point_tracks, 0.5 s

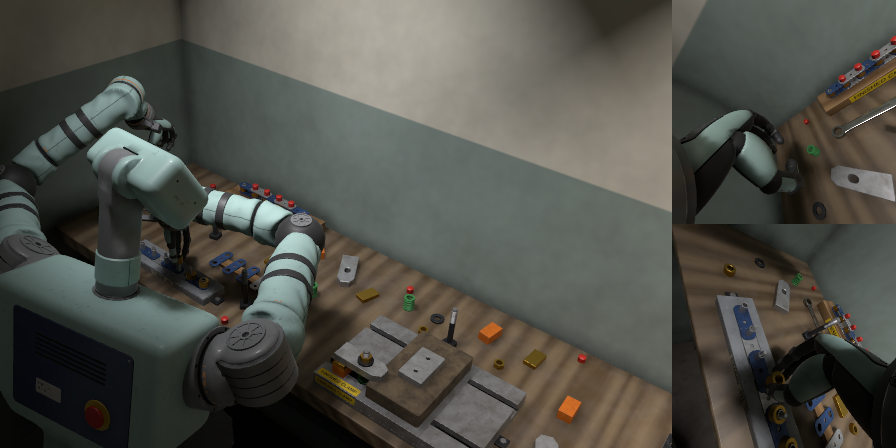R -339 69 1489, -7 92 39, 14 -38 91, 14, tips 14 24 104, 18 50 106, 4 51 105. L -403 -162 1622, -4 84 55, -39 49 -78, 16, tips 14 -20 91, 14 -59 92, 5 -37 63. Base. Camera 942, 4 -84 -55
0: (175.6, 203.1, 1.441)
1: (174.0, 258.5, 1.473)
2: (179.6, 251.8, 1.504)
3: (0.014, 0.024, 0.104)
4: (0.018, 0.050, 0.106)
5: (0.004, 0.051, 0.105)
10: (157.6, 106.1, 1.556)
11: (158.1, 156.9, 1.608)
12: (167.0, 150.6, 1.636)
13: (0.014, -0.020, 0.091)
14: (0.014, -0.059, 0.092)
15: (0.005, -0.037, 0.063)
base: (0.000, 0.000, 0.000)

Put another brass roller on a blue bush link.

0: (175.4, 205.1, 1.442)
1: (175.3, 258.9, 1.480)
2: (178.6, 254.8, 1.499)
3: (0.015, 0.031, 0.102)
4: (0.018, 0.043, 0.104)
5: (0.004, 0.048, 0.104)
10: (157.6, 106.1, 1.557)
11: (158.1, 157.0, 1.609)
12: (167.1, 150.6, 1.636)
15: (0.005, -0.037, 0.062)
